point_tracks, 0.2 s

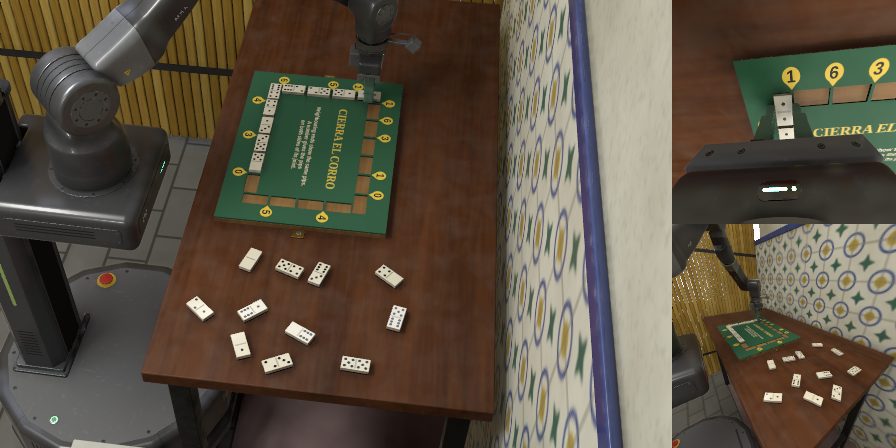R 73 -286 2040, -2 66 75, -13 74 -66, 23. Base. Camera 1373, 1 -66 -75
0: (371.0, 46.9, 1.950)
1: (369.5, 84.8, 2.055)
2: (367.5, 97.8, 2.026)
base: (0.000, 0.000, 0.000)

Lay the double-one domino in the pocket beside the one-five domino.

0: (371.0, 47.9, 1.952)
1: (369.3, 86.9, 2.054)
2: (367.7, 97.4, 2.031)
